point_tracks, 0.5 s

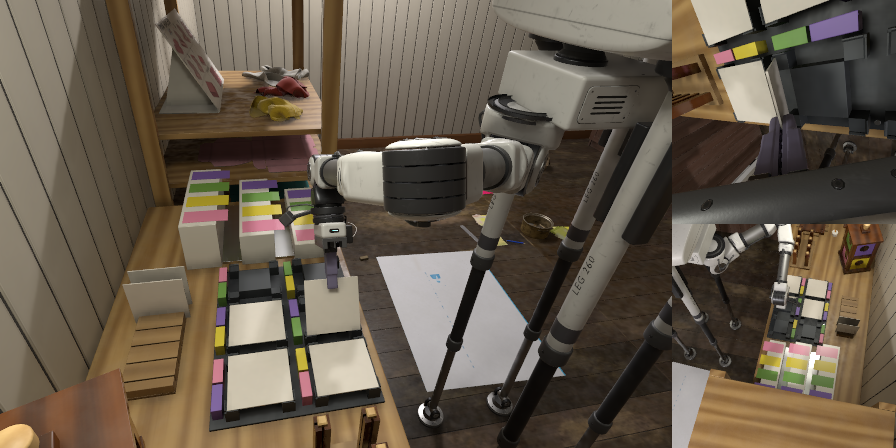R -8 117 803, 5 100 4, -19 -3 98, 1. Base. Camera 659, 4 -83 -55
0: (327.7, 221.7, 0.798)
1: (331.7, 282.1, 0.793)
2: (329.9, 280.3, 0.813)
base: (0.000, 0.000, 0.000)

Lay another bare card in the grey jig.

0: (326.0, 222.3, 0.798)
1: (332.3, 283.6, 0.781)
2: (328.4, 280.0, 0.824)
